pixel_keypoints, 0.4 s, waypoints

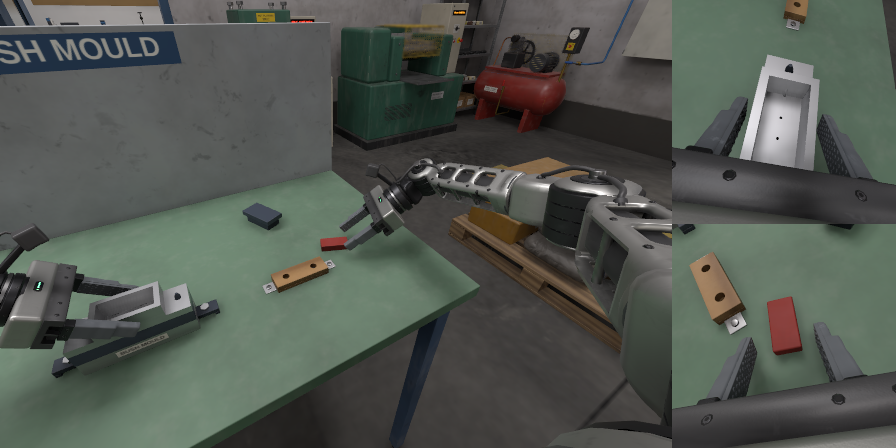R 28 25 664, -77 58 28, -14 -57 81, 58. L -315 129 445, 67 30 68, 50 50 -71, 70. Base. Camera 1317, 0 -81 -58

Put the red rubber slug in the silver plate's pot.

R551471507511534506505503505 L182610501293658500293595500 B500500500
